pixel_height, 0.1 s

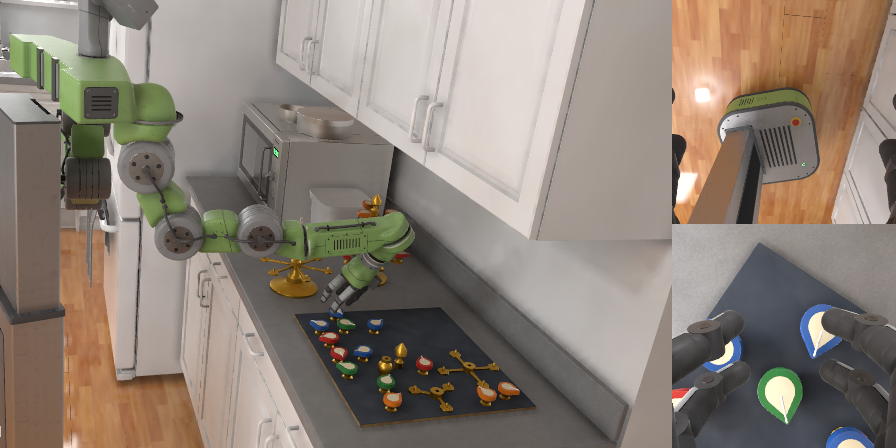R 109 811 1668, -40 87 28, 58 0 82, 46, tips 18 -31 146, 18 31 146, -18 31 146, -18 -31 147. L -680 857 2136, 0 100 0, 92 0 39, 126, tips 18 74 147, 18 -74 147, -18 -74 147, -18 74 147. Base. Camera 893, 4 35 94, 99 -13 0

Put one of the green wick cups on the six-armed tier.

R341306072500473501499t500500500i500500500m500500500r500500500 L075213035 B500500500
